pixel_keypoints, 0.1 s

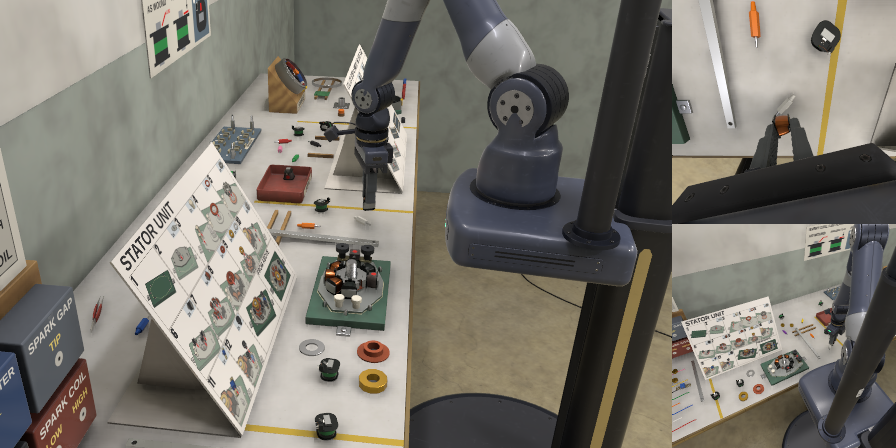R 72 -63 1463, -2 89 46, -18 -46 87, 19. Base. Camera 1483, 2 -89 -46

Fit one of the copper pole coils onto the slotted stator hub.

R528382472528466475523457471 B500500500
